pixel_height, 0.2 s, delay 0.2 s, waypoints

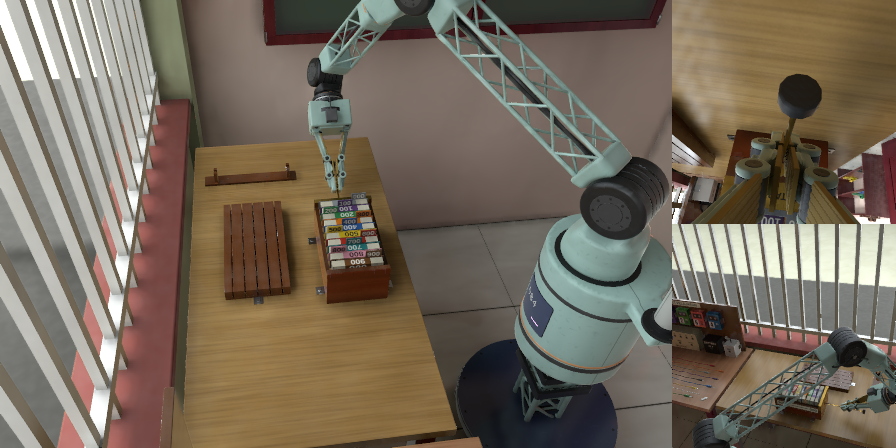R 26 1095 1311, 11 58 -81, 99 0 14, 3. Base. Camera 1156, 2 69 72, 100 -2 0

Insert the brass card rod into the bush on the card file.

R338198063500502500497 B500500500
